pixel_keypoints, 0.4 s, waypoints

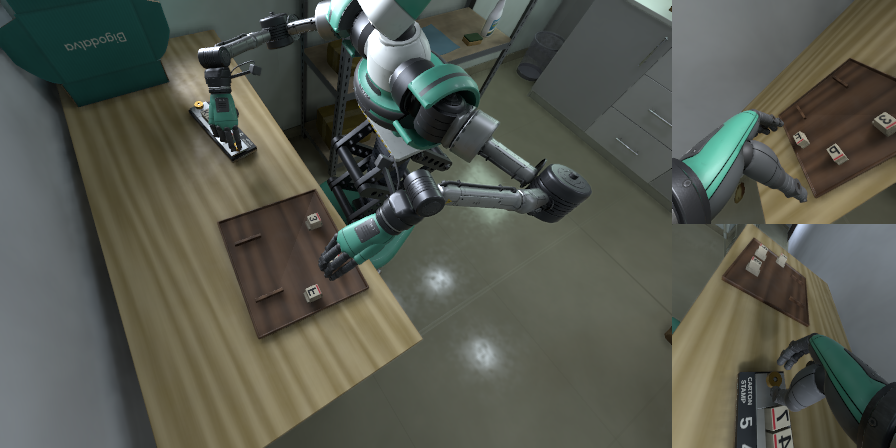R -301 -251 945, -8 50 86, 19 86 -48, 34, tips 15 22 124, 24 71 125, 7 71 125, -10 40 66, -21 39 59. L 27 63 673, -9 49 87, 91 -30 27, 96, tips 15 12 123, 21 -106 124, 4 -106 125, -13 -107 122, -28 -104 102. Base. Camera 786, 9 -49 -86

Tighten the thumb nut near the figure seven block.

R391327502399367500400383504t499501500r500500500l501500499 L520502500 B500500500
